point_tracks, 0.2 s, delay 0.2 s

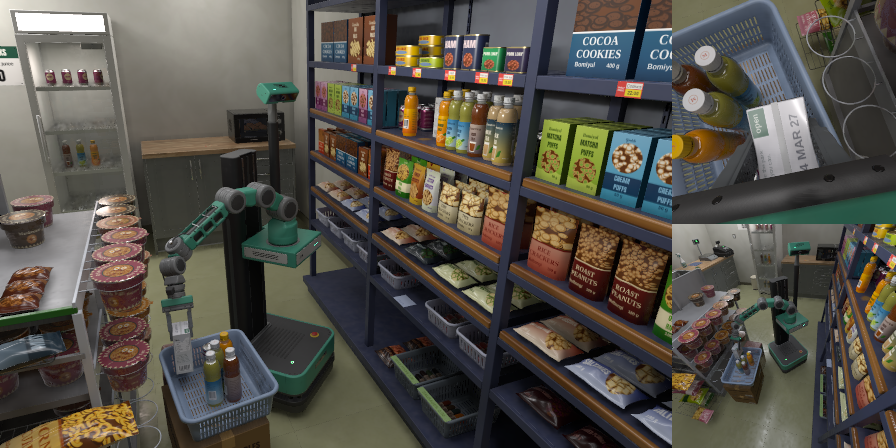R -575 417 1726, 16 98 -9, -94 12 -33, 57. Camera 1698, 1 -94 -35
0: (176.6, 302.8, 1.737)
1: (191.4, 332.9, 1.739)
2: (169.7, 337.0, 1.714)

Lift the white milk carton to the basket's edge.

0: (179.3, 317.1, 1.762)
1: (193.1, 347.0, 1.763)
2: (172.7, 350.9, 1.739)
